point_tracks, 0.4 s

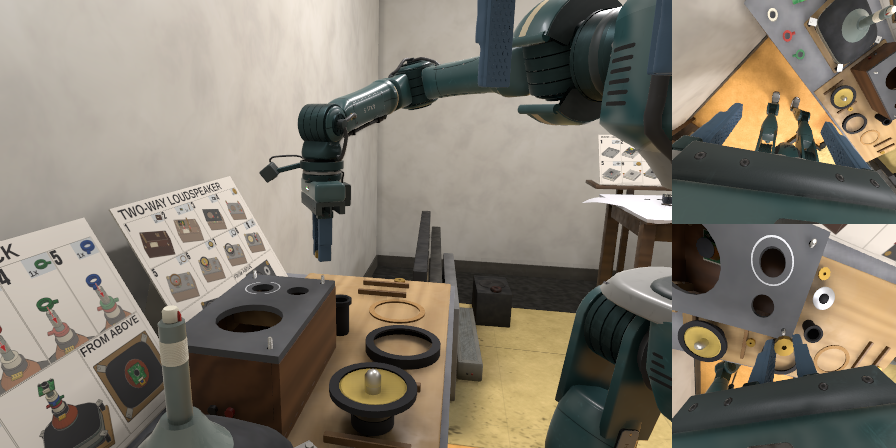R -23 45 798, -1 97 23, -27 -22 94, 24. L 131 -93 271, 1 97 23, -38 -21 90, 110. Base. Camera 417, -1 -97 -23
0: (321.0, 178.7, 0.771)
1: (324.4, 253.8, 0.778)
2: (318.0, 246.5, 0.819)
10: (589.5, -188.0, 0.244)
11: (489.0, 68.8, 0.330)
12: (684.3, 44.7, 0.213)
base: (0.000, 0.000, 0.000)

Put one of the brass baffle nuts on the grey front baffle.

0: (320.8, 180.3, 0.771)
1: (322.7, 253.3, 0.789)
2: (319.1, 250.0, 0.807)
